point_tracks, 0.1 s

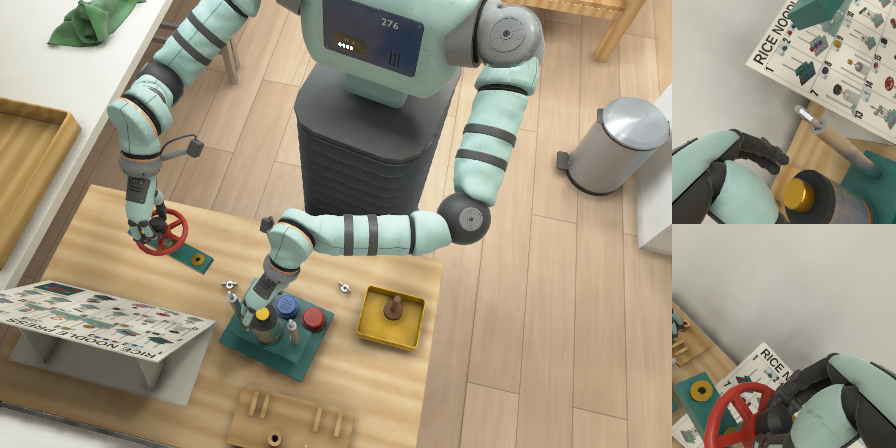R -308 5 879, -1 45 89, -25 86 -44, 20, tips 14 19 104, 20 52 105, 5 53 105. L -139 161 988, 1 47 88, 64 -68 36, 72, tips 13 3 105, 20 -81 105, 6 -82 105. Base. Camera 1164, 1 -45 -89
0: (132.0, 190.2, 0.772)
1: (160.5, 215.9, 0.887)
2: (151.0, 236.1, 0.870)
3: (0.014, 0.019, 0.104)
4: (0.020, 0.052, 0.105)
5: (0.005, 0.053, 0.105)
10: (254.0, 283.4, 0.882)
11: (279.5, 288.8, 1.004)
12: (246.5, 324.0, 0.972)
13: (0.013, 0.003, 0.105)
14: (0.020, -0.081, 0.105)
15: (0.006, -0.082, 0.105)
base: (0.000, 0.000, 0.000)

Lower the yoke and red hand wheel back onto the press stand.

0: (141.2, 194.6, 0.765)
1: (166.8, 223.7, 0.877)
2: (160.9, 236.4, 0.866)
3: (0.014, 0.036, 0.100)
4: (0.018, 0.043, 0.102)
5: (0.005, 0.045, 0.101)
10: (271.3, 261.8, 0.874)
11: (294.7, 271.2, 0.996)
12: (261.1, 305.4, 0.962)
